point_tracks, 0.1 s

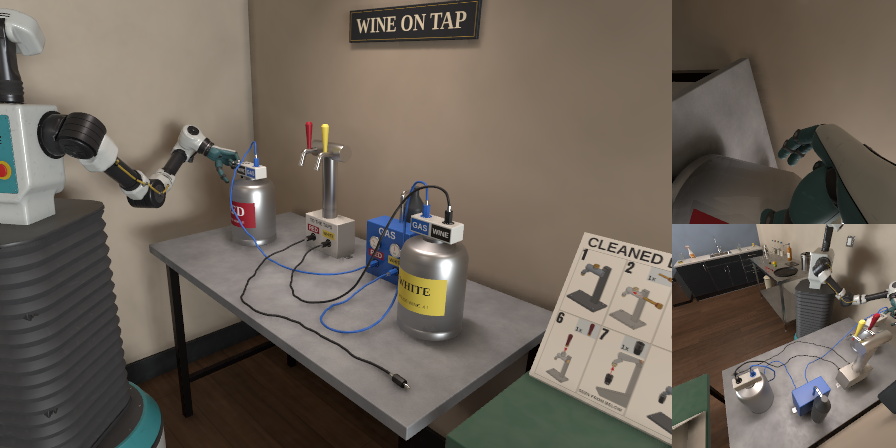R -375 -168 1811, 47 84 -28, 73 -19 66, 59, tips 15 10 124, 24 84 125, 6 85 125, -10 40 66, -22 39 60. Base. Camera 1363, 1 -95 -32
0: (221.2, 152.1, 1.845)
1: (224.9, 179.1, 1.785)
2: (243.3, 176.4, 1.837)
3: (0.015, 0.010, 0.124)
4: (0.024, 0.084, 0.125)
5: (0.006, 0.085, 0.125)
6: (-0.010, 0.040, 0.066)
7: (-0.022, 0.039, 0.060)
base: (0.000, 0.000, 0.000)

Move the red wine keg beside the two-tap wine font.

0: (222.3, 167.3, 1.872)
1: (225.5, 193.2, 1.805)
2: (244.4, 190.2, 1.855)
5: (0.006, 0.084, 0.125)
7: (-0.021, 0.039, 0.060)
